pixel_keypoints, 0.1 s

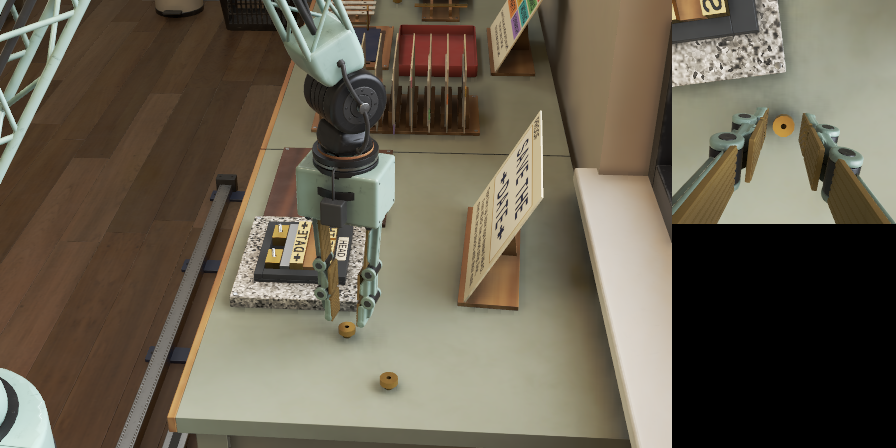R 18 120 1509, 2 86 51, 94 17 -31, 37. Base. Camera 923, -2 -86 -51

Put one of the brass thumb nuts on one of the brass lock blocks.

R509533502492629502528640502 B500500500
